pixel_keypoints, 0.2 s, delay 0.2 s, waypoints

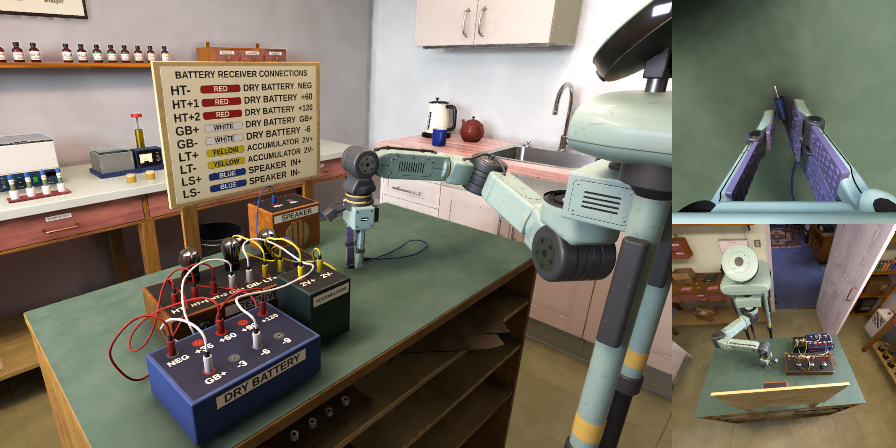R 52 88 1095, -1 94 35, -30 -33 89, 19. Base. Camera 482, 1 -94 -35

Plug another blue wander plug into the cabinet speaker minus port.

R521484501522556505518548497 B500500500
